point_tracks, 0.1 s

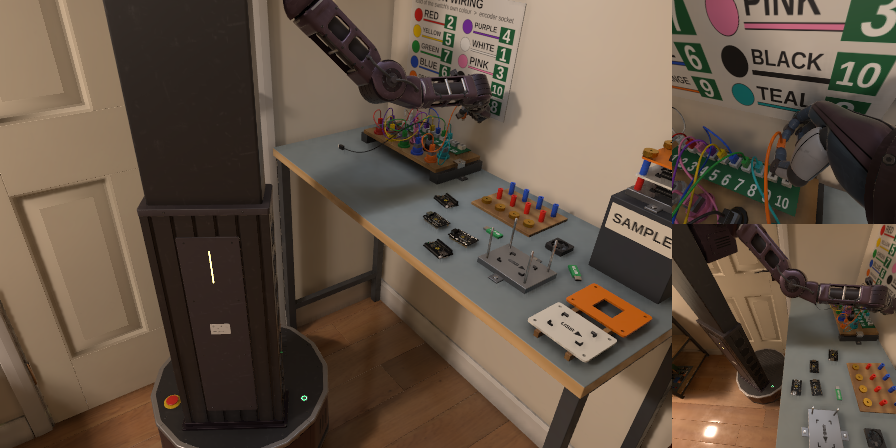R 361 -303 1443, -33 35 87, 85 -28 44, 3, tips 15 28 90, 17 49 91, 5 37 53, -8 36 46, -18 35 43. Base. Camera 1446, 1 -85 -53
0: (488.1, 91.3, 1.338)
1: (459.7, 116.5, 1.438)
2: (465.8, 115.0, 1.448)
3: (0.015, 0.028, 0.090)
4: (0.017, 0.049, 0.091)
5: (0.005, 0.037, 0.053)
6: (-0.008, 0.036, 0.046)
7: (-0.018, 0.035, 0.043)
base: (0.000, 0.000, 0.000)

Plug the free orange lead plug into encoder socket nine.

0: (487.5, 94.5, 1.343)
1: (459.7, 119.4, 1.444)
2: (465.0, 118.0, 1.452)
3: (0.015, 0.034, 0.087)
4: (0.017, 0.041, 0.086)
6: (-0.008, 0.037, 0.046)
7: (-0.018, 0.034, 0.043)
